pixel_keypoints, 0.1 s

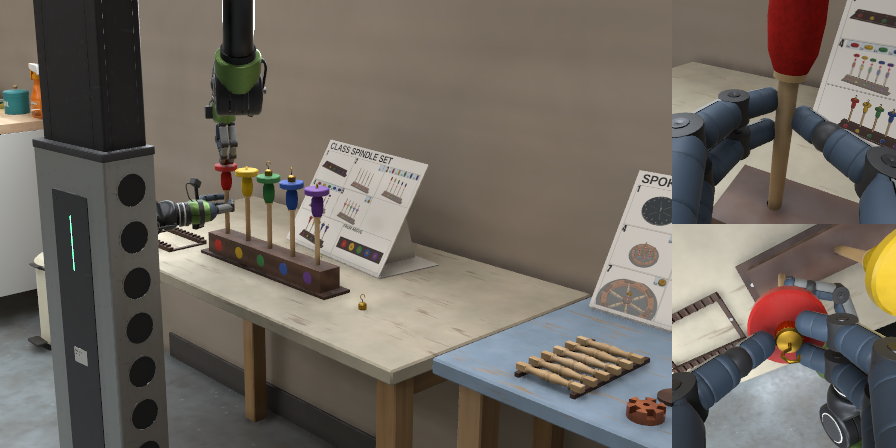R -283 -170 2446, 1 97 24, 37 21 -90, 13, tips 0 -14 144, 12 16 146, -12 15 146. L -284 -57 2469, 49 -22 84, 87 13 -47, 6, tips 0 13 145, 12 -11 146, -12 -11 147. Base. Camera 740, 0 -96 -26

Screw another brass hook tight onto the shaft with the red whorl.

R386330499384399499393401500t500498500i500502500m500502500 L361481500393467501386465499t500480490i500516492m500519490 B500500500
